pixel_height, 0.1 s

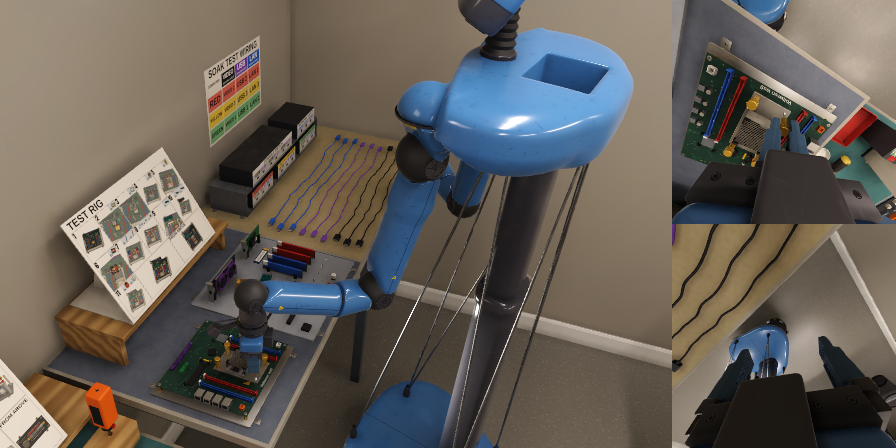R 324 1083 1772, 0 100 0, 77 0 64, 94. L -142 1092 946, 0 100 1, 1 1 -100, 13. Base. Camera 1178, 3 58 82, 100 -5 0

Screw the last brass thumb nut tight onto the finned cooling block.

R410187095 L254365082500500500487 B500500500
